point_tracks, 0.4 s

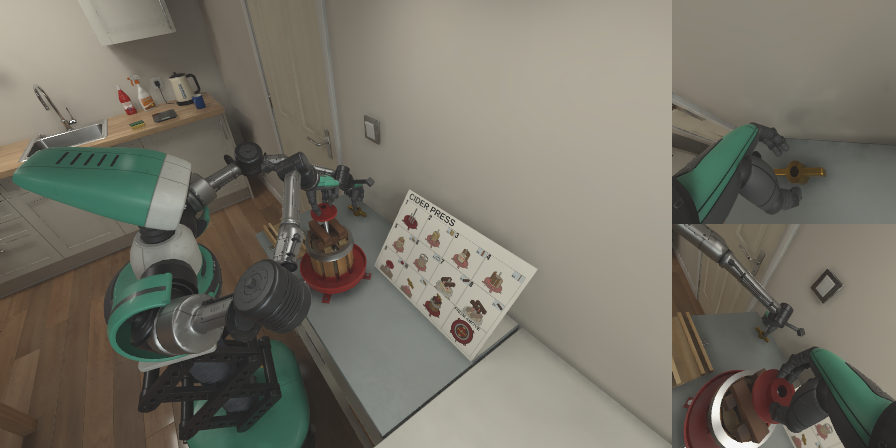R -39 -50 902, 12 76 64, 47 -61 64, 32, tips 16 24 124, 24 71 125, 6 71 125, -10 42 56, -22 42 51. L 90 -88 1291, 11 76 64, -33 64 -70, 54, tips 15 -12 124, 24 -81 125, 6 -81 125, -10 -40 66, -22 -39 60. Base. Camera 831, -11 -76 -64
0: (315.1, 170.6, 0.825)
1: (317.2, 211.1, 0.885)
2: (326.1, 201.0, 0.918)
3: (0.016, 0.024, 0.124)
4: (0.024, 0.071, 0.125)
5: (0.006, 0.071, 0.125)
6: (-0.010, 0.042, 0.056)
7: (-0.022, 0.042, 0.051)
10: (354.2, 178.0, 1.215)
11: (353.8, 207.5, 1.266)
12: (358.7, 197.2, 1.317)
13: (0.015, -0.012, 0.124)
14: (0.024, -0.081, 0.125)
15: (0.006, -0.081, 0.125)
16: (-0.010, -0.040, 0.066)
17: (-0.022, -0.039, 0.060)
base: (0.000, 0.000, 0.000)

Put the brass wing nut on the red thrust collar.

0: (315.6, 173.9, 0.831)
1: (319.0, 212.4, 0.896)
2: (325.3, 205.1, 0.919)
3: (0.017, 0.043, 0.119)
4: (0.022, 0.060, 0.123)
5: (0.006, 0.062, 0.122)
10: (354.1, 177.9, 1.214)
11: (353.8, 207.4, 1.265)
12: (358.7, 197.1, 1.317)
17: (-0.021, -0.039, 0.060)
